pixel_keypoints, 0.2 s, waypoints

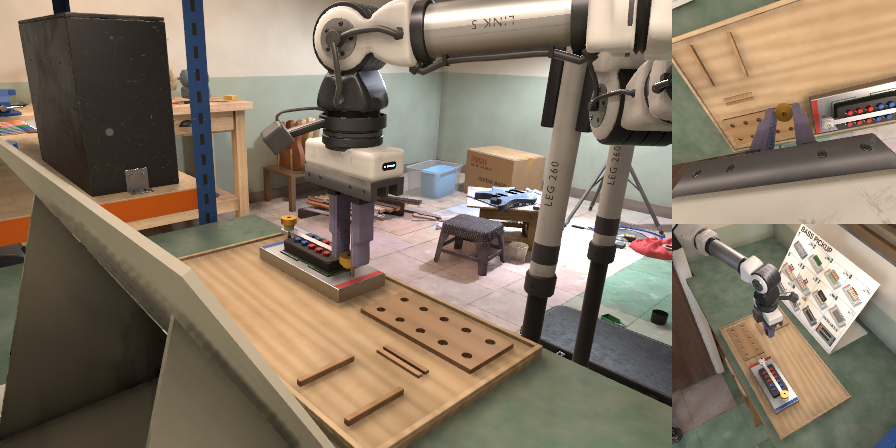R 16 30 574, -1 95 32, -62 -26 74, 23. Camera 316, 1 -95 -32

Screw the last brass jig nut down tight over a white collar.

R517373551529527564502520533
